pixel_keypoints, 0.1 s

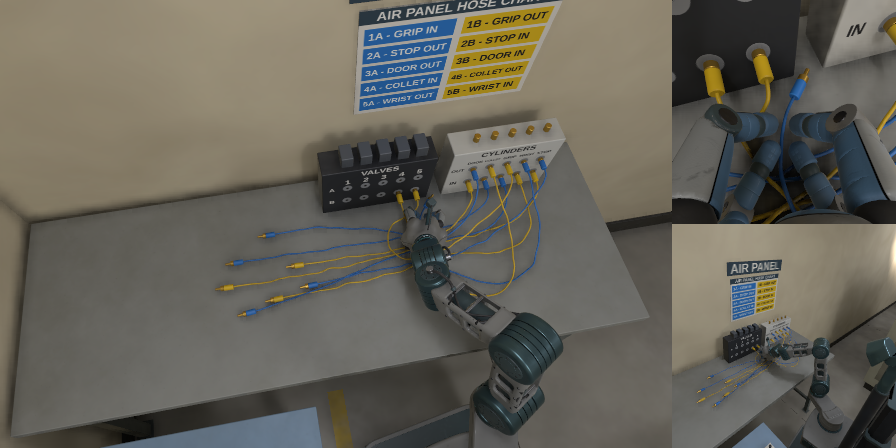R 225 -5 1350, 8 -34 94, 64 74 21, 22, tips 0 -21 158, 20 0 157, 0 20 157, -18 0 157. Base. Camera 1226, 1 -45 -89

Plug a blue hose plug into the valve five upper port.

R587521501579488501588505501t500501500i500500500m500500500r496500501 B500500500
